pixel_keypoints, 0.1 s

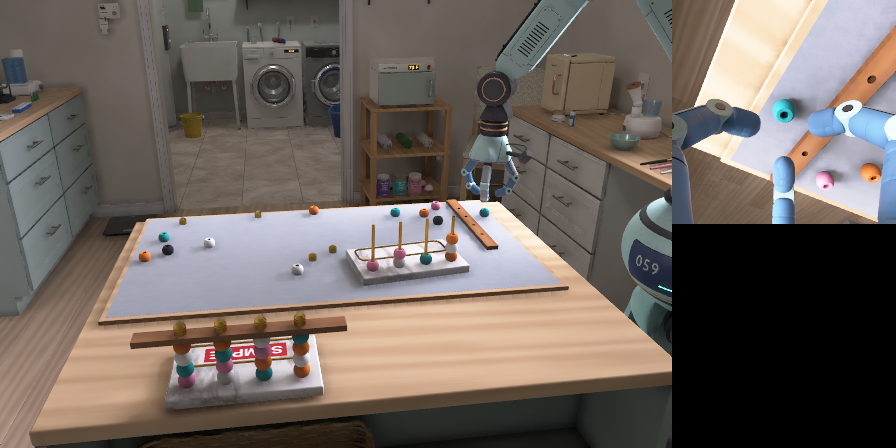R 349 -62 1343, 1 93 38, -99 6 -14, 40, tips 0 -28 132, 24 14 133, -24 14 132. Base. Camera 516, -1 -92 -38

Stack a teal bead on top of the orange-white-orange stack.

R653389502662462503634466502t500500500i501500500m499500500 B500500500
